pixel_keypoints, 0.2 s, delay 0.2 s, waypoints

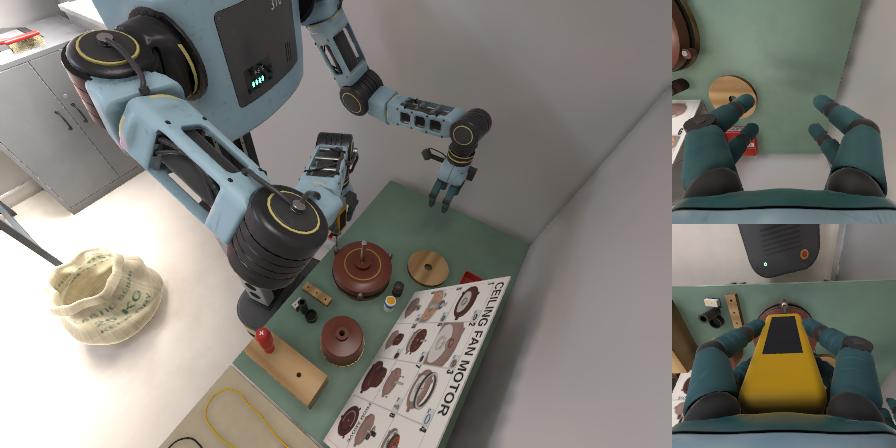R 1 -10 776, 2 61 79, 60 -64 48, 35, tips 18 -26 130, 19 25 130, -19 25 131, -19 -24 130. L 299 -75 845, 2 61 80, 59 -65 48, 60, tips 18 38 131, 19 -39 131, -19 -38 131, -19 38 131. Base. Camera 1583, -2 -61 -79

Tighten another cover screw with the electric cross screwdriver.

R499443500495500505504486496t500526491i501460479m501460478r501539479 L619408500613447497601470502t500500500i500500500m500501500r500499499 B500500500
